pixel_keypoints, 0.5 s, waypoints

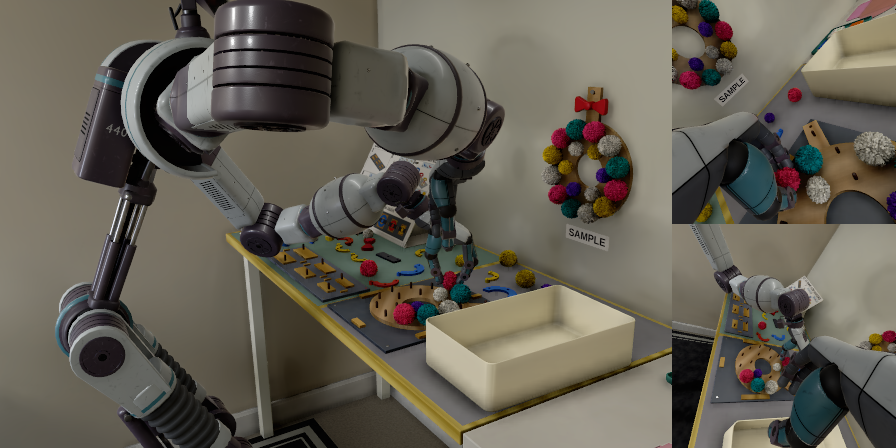R 198 18 1145, 4 96 29, 6 -29 95, 49, tips 21 23 153, 33 93 154, 9 93 154. L 266 123 1479, 4 95 30, -100 3 6, 23, tips 21 -36 153, 33 -79 155, 9 -79 154. Base. Camera 620, -5 -96 -29

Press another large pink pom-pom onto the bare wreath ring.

R608416500610521502606506498t501500500i500499500m500499500 L613511502606584502618583502t503474491i499514495m499514495 B500500500
